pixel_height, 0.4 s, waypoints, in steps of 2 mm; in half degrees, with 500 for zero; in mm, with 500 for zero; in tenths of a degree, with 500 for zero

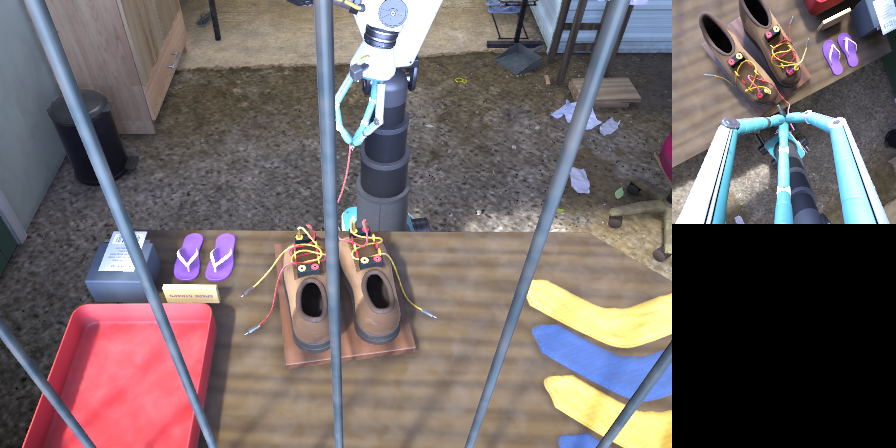R 24 745 950, -21 97 -14, -53 1 85, 1, tips 0 -5 199, 8 5 199, -5 3 199. Base. Camera 1835, -1 72 69, 100 2 0

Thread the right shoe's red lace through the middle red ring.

R312129571483539504499t500505498i492496497m507496497 B500500500
